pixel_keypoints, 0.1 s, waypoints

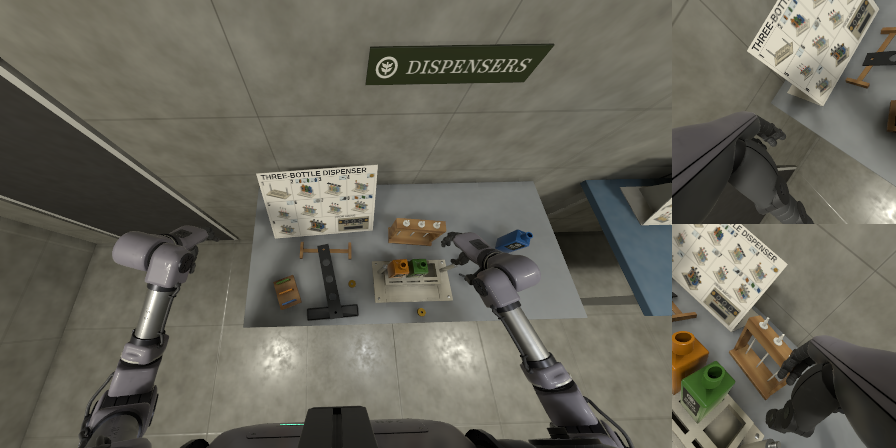R 381 95 748, -2 35 94, -25 -91 34, 42, tips 15 18 125, 23 76 126, 5 75 126, -11 40 66, -27 38 59. L -410 90 691, -21 56 80, -24 77 -60, 96, tips 15 12 123, 26 -105 124, 5 -106 125, -16 -106 122, -40 -102 103. Base. Camera 917, 0 -36 -93

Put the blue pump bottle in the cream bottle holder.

R643523506625553502617523507t500500500i500500500m500500500r500500500l500500500 L355511499355567500377518499 B500500500
